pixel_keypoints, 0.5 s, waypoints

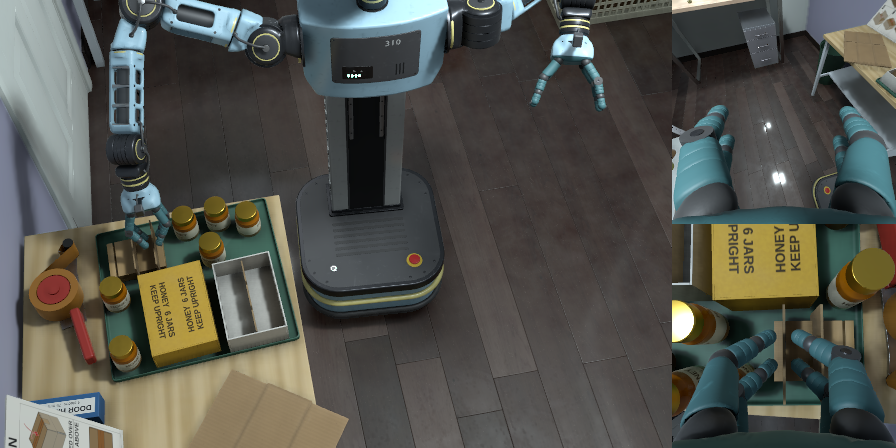R -414 31 2004, 14 86 50, -97 22 -11, 15, tips 19 -15 131, 19 15 131, -19 16 132, -19 -15 131. L 473 -250 1824, -9 100 3, -99 -9 14, 112, tips 19 66 131, 19 -66 131, -19 -66 131, -19 66 131. Base. Camera 2547, -3 -55 -84

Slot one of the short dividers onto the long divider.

R306458510327524510309529510t500499500i500500500m500500500r500500500 B500500500
